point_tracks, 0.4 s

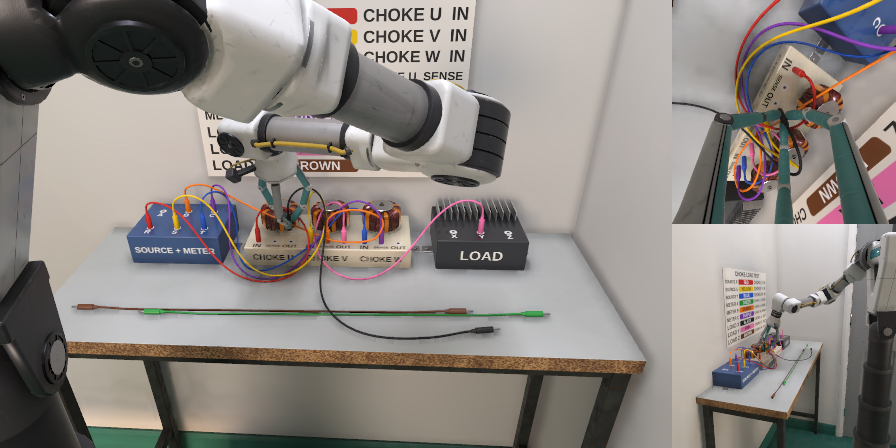R -97 -10 1063, 8 63 77, 6 -78 63, 6, tips 0 -12 199, 8 4 199, -6 4 199. Base. Camera 616, -3 -87 -50
0: (278.4, 177.6, 0.971)
1: (287.2, 223.0, 1.055)
2: (288.6, 213.3, 1.072)
3: (0.000, -0.012, 0.199)
4: (0.008, 0.004, 0.199)
5: (-0.006, 0.004, 0.199)
base: (0.000, 0.000, 0.000)

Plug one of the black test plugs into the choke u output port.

0: (280.1, 183.5, 0.979)
1: (288.1, 228.6, 1.063)
2: (289.7, 218.5, 1.080)
3: (0.000, 0.002, 0.194)
4: (-0.011, -0.006, 0.190)
5: (0.012, -0.007, 0.190)
